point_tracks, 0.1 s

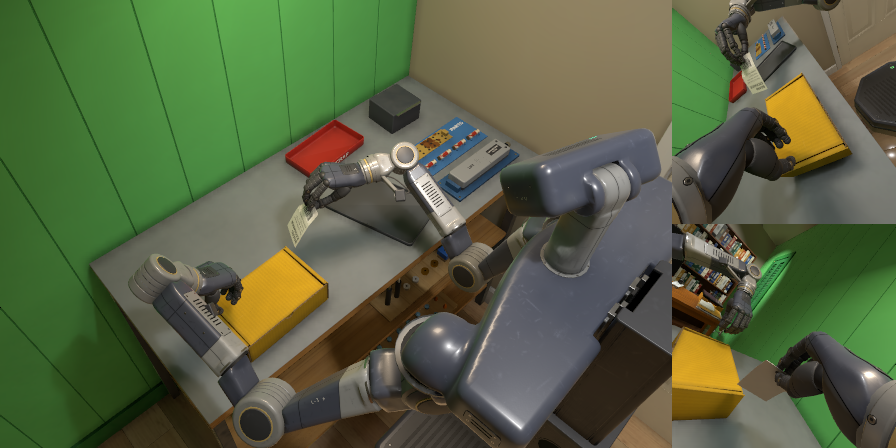R -55 -43 1281, -66 62 41, -68 -27 -68, 0, tips 16 41 123, 21 53 125, 4 53 125, -12 47 121, -28 51 109. L -234 170 1177, -1 64 76, -64 58 -50, 20, tips 14 -30 124, 21 -64 125, 4 -64 125, -13 -65 121, -28 -67 110. Base. Camera 1147, -1 -64 -77
0: (346.2, 170.1, 1.232)
1: (314.4, 205.8, 1.288)
2: (308.3, 203.2, 1.275)
3: (0.016, 0.041, 0.123)
4: (0.021, 0.053, 0.125)
5: (0.004, 0.053, 0.125)
6: (-0.012, 0.047, 0.121)
7: (-0.028, 0.051, 0.109)
10: (216.0, 270.5, 1.085)
11: (218.0, 309.3, 1.167)
12: (231.7, 297.1, 1.186)
13: (0.014, -0.030, 0.124)
14: (0.021, -0.064, 0.125)
15: (0.004, -0.064, 0.125)
16: (-0.013, -0.065, 0.121)
17: (-0.028, -0.067, 0.110)
base: (0.000, 0.000, 0.000)

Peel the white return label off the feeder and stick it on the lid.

0: (331.3, 181.7, 1.211)
1: (301.1, 220.4, 1.261)
2: (294.9, 218.5, 1.247)
3: (0.016, 0.049, 0.121)
4: (0.021, 0.047, 0.123)
5: (0.004, 0.049, 0.123)
10: (216.1, 270.3, 1.085)
11: (218.0, 309.2, 1.167)
12: (231.8, 297.0, 1.186)
13: (0.015, -0.029, 0.125)
15: (0.004, -0.065, 0.126)
